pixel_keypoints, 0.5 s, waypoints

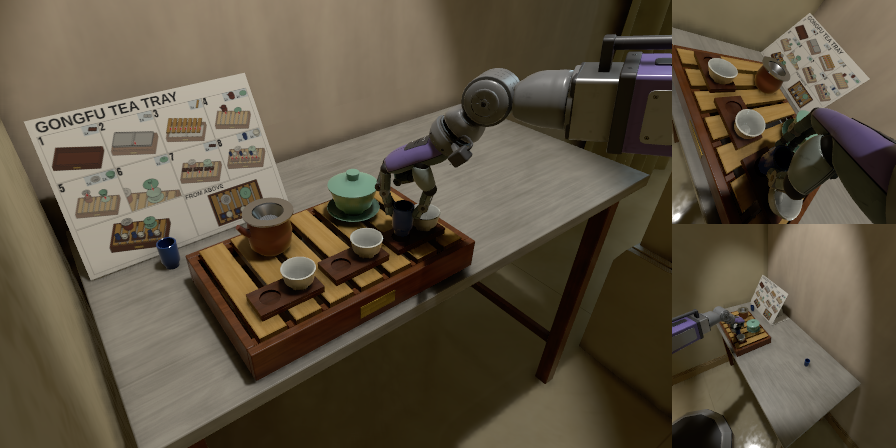R 110 -27 784, 3 82 58, -90 -23 37, 29, tips 16 23 122, 24 66 123, 7 67 123, -8 29 64, -17 31 57. Base. Camera 575, -3 -82 -58

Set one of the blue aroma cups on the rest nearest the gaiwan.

R567391511573489515554482508t500509498i500498500m499493497r500500499l501500501 B500500500
